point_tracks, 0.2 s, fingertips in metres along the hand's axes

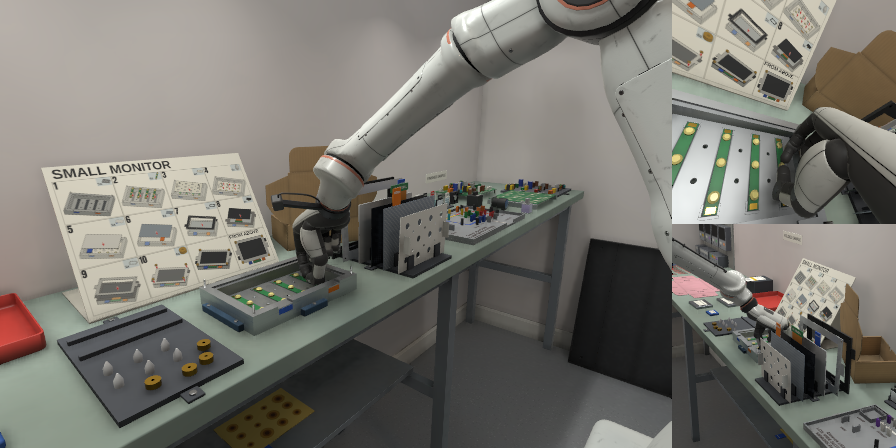R -56 122 854, -2 96 27, -34 -26 91, 0, tips 23 52 155, 26 78 157, 9 64 89, -15 61 79, -31 59 72. Base. Camera 339, -2 -97 -25
0: (309.0, 226.2, 0.822)
1: (310.2, 281.7, 0.845)
2: (307.7, 278.1, 0.863)
3 thumb: (0.023, 0.052, 0.155)
4 index: (0.026, 0.078, 0.157)
5 middle: (0.009, 0.064, 0.089)
6 ring: (-0.015, 0.061, 0.079)
7 little: (-0.031, 0.059, 0.072)
base: (0.000, 0.000, 0.000)

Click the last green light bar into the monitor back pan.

0: (309.0, 226.2, 0.822)
1: (310.4, 281.9, 0.844)
2: (307.7, 278.0, 0.864)
3 thumb: (0.023, 0.049, 0.155)
4 index: (0.026, 0.081, 0.157)
5 middle: (0.009, 0.063, 0.089)
6 ring: (-0.015, 0.062, 0.079)
7 little: (-0.030, 0.059, 0.073)
